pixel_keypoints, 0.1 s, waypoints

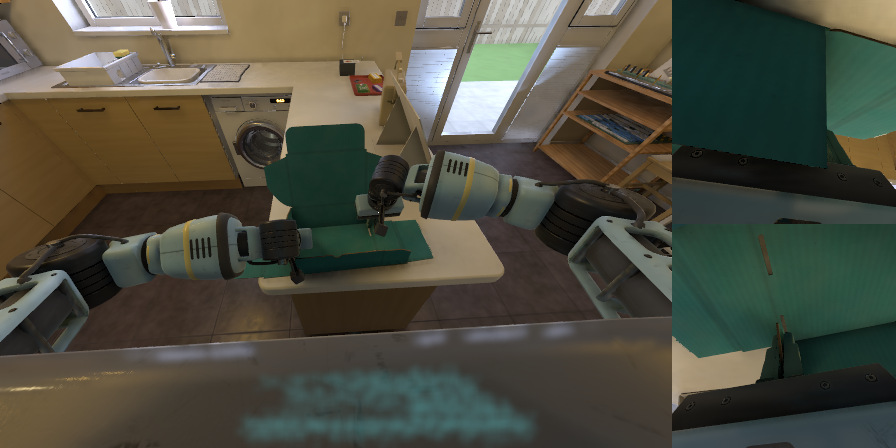R 104 -3 651, -3 44 90, -99 10 -8, 3. L -119 47 628, -6 8 99, -99 8 -7, 74. Base. Head -3 49. Camera 525, 0 -66 -75

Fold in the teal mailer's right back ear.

R545492492539507508529508506 L450527514440528511473523511 B501499500 E503495
